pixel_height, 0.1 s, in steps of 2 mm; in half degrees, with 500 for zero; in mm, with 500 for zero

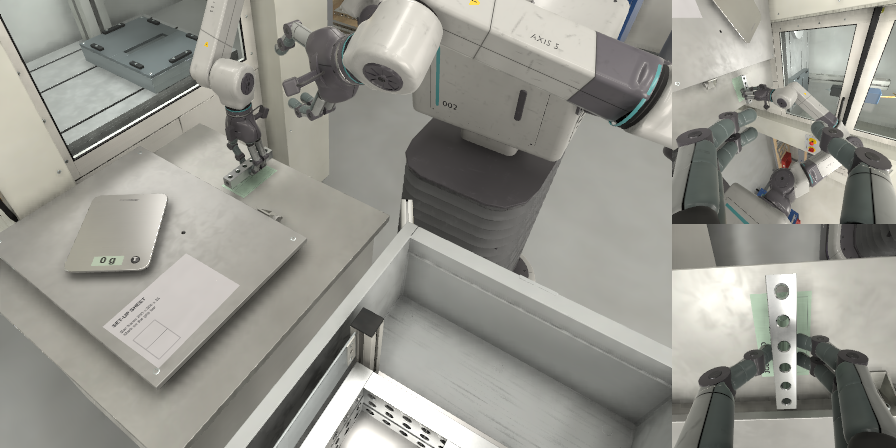R -217 770 924, 0 100 1, 81 0 -58, 19, tips 0 -18 145, 12 18 146, -12 18 147. L -63 364 639, -54 51 67, -32 -86 39, 59, tips 0 39 145, 12 -38 146, -12 -37 146. Camera 1529, 0 73 68, 100 0 0

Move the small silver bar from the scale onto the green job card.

R248165377500500500485t500525488i500481492m500480492 L293073583500500500501t500500500i500500500m500500500
